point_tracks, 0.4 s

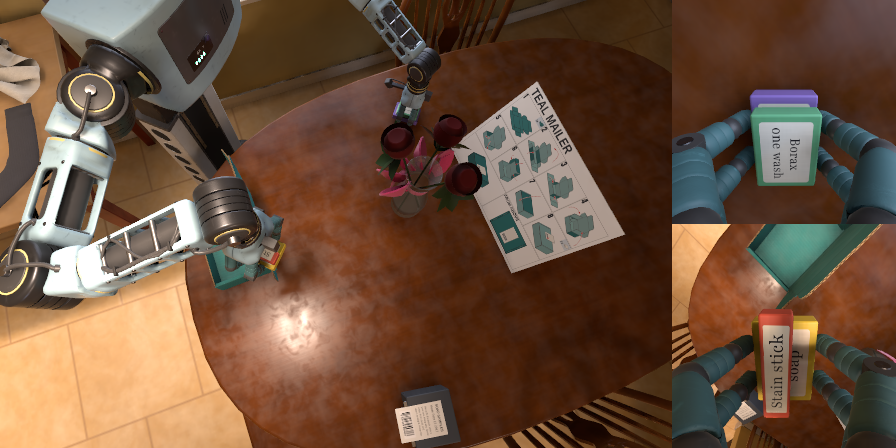R -139 43 680, -1 27 96, 39 -89 25, 47, tips 18 -31 131, 19 32 131, -19 32 131, -19 -31 131. L 227 -355 1202, -1 26 96, 34 -91 25, 46, tips 19 31 131, 19 -32 131, -19 -31 131, -19 31 131. Base. Camera 1825, 1 -27 -96
0: (242.7, 230.4, 0.565)
1: (249.4, 264.0, 0.672)
2: (265.9, 230.5, 0.689)
3: (0.018, -0.031, 0.131)
4: (0.019, 0.032, 0.131)
5: (-0.019, 0.032, 0.131)
6: (-0.019, -0.031, 0.131)
10: (414.7, 88.4, 1.087)
11: (409.6, 102.7, 1.211)
12: (403.5, 120.1, 1.194)
13: (0.019, 0.031, 0.131)
14: (0.019, -0.032, 0.131)
15: (-0.019, -0.031, 0.131)
16: (-0.019, 0.031, 0.131)
base: (0.000, 0.000, 0.000)

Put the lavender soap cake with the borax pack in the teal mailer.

0: (242.6, 230.2, 0.564)
1: (251.1, 260.2, 0.673)
2: (264.1, 234.0, 0.686)
3: (0.018, -0.024, 0.130)
4: (0.019, 0.021, 0.129)
5: (-0.019, 0.022, 0.129)
6: (-0.019, -0.020, 0.129)
10: (418.3, 77.9, 1.041)
11: (411.9, 95.8, 1.164)
12: (407.0, 109.8, 1.151)
13: (0.019, 0.023, 0.129)
14: (0.019, -0.019, 0.128)
15: (-0.019, -0.019, 0.128)
16: (-0.019, 0.020, 0.128)
